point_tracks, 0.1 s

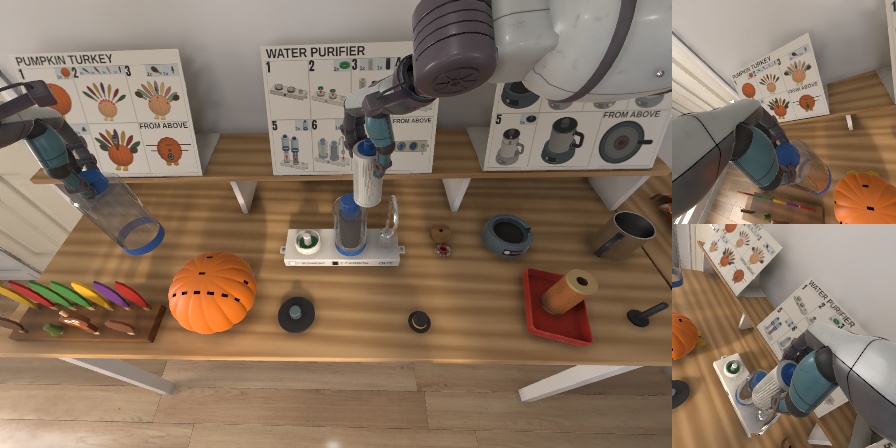R 59 -122 551, 5 62 78, -49 -67 56, 48, tips 21 24 153, 31 93 155, 5 92 154. L -428 -77 511, 4 61 79, 46 69 -56, 37, tips 22 -29 153, 30 -88 155, 5 -84 154. Camera 741, -4 -62 -79
0: (369.8, 94.2, 0.458)
1: (377.8, 167.2, 0.532)
2: (357.2, 147.0, 0.571)
3: (0.021, 0.024, 0.153)
4: (0.031, 0.093, 0.155)
5: (0.005, 0.092, 0.154)
10: (22.9, 114.6, 0.417)
11: (83.5, 188.2, 0.496)
12: (83.8, 167.8, 0.527)
13: (0.022, -0.029, 0.153)
14: (0.030, -0.088, 0.155)
15: (0.005, -0.084, 0.154)

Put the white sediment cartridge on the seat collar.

0: (334.3, 95.7, 0.480)
1: (343.6, 163.3, 0.559)
2: (330.9, 147.6, 0.589)
3: (0.023, 0.046, 0.148)
4: (0.030, 0.076, 0.151)
5: (0.007, 0.084, 0.152)
10: (21.8, 113.9, 0.415)
11: (82.9, 184.9, 0.499)
12: (83.2, 169.9, 0.522)
13: (0.025, -0.059, 0.144)
14: (0.029, -0.065, 0.148)
15: (0.005, -0.079, 0.153)
